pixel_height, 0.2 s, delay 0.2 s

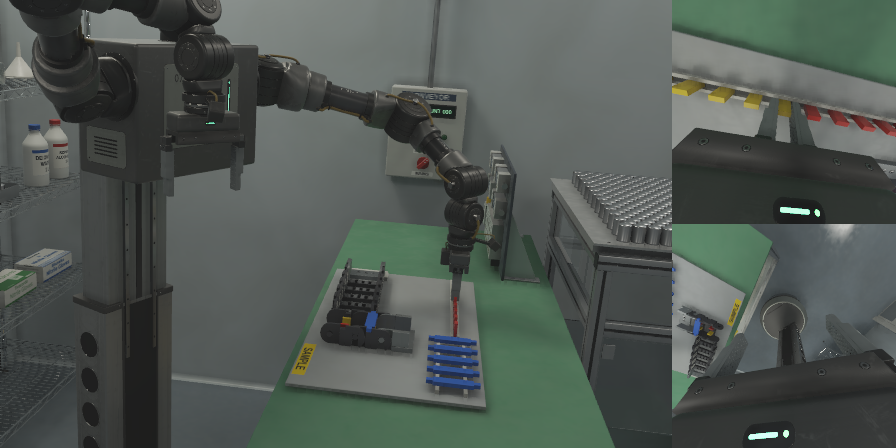R -204 279 1242, 1 100 0, -81 0 -58, 110. L 337 645 1803, 0 100 0, -14 0 -99, 17. Base. Camera 687, 2 26 97, 100 -6 0

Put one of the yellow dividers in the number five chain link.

R202184408 L453269106500500500483
